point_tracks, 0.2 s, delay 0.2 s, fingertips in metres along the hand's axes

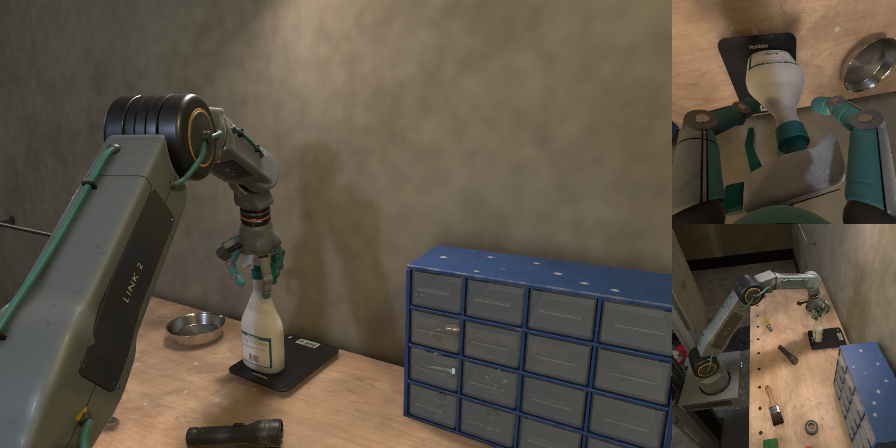R -161 125 958, -1 88 47, -40 -43 81, 68, tips 0 -40 146, 37 21 146, -37 21 146. Camera 1411, -1 -98 -20
0: (256.0, 232.3, 0.901)
1: (265.6, 292.4, 0.922)
2: (254.7, 270.4, 0.993)
3 thumb: (0.000, -0.040, 0.146)
4 index: (0.037, 0.021, 0.146)
5 middle: (-0.037, 0.021, 0.146)

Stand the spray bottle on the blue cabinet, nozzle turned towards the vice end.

0: (254.5, 220.5, 0.890)
1: (264.6, 282.6, 0.909)
2: (252.9, 259.5, 0.985)
3 thumb: (0.000, -0.045, 0.146)
4 index: (0.039, 0.023, 0.146)
5 middle: (-0.040, 0.023, 0.146)
